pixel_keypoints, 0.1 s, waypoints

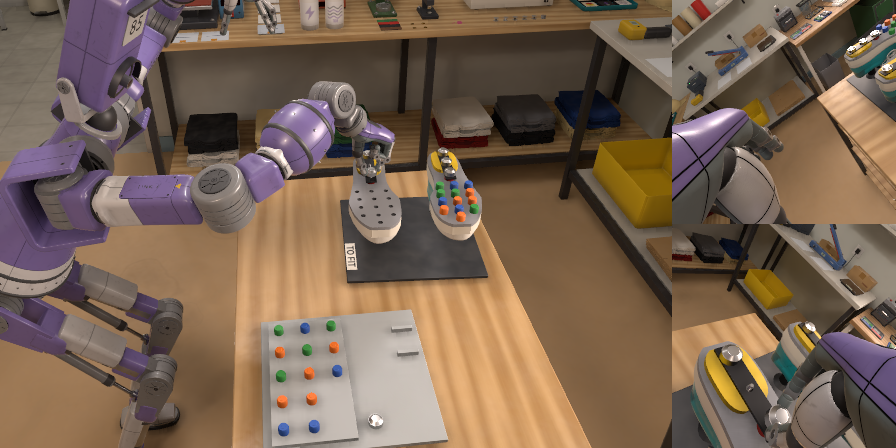R 77 -122 1374, 1 79 61, 86 -31 40, 9, tips 15 30 124, 15 63 126, 7 45 63, -10 43 56. L -216 -475 1548, 1 80 60, -100 7 -7, 96, tips 15 12 123, 21 -106 124, 4 -106 125, -13 -107 122. Base. Camera 911, -1 -80 -60

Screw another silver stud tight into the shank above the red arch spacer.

R536344503531420504538416501t501513496i502487496m500500501r500500500 L406139500 B500500500
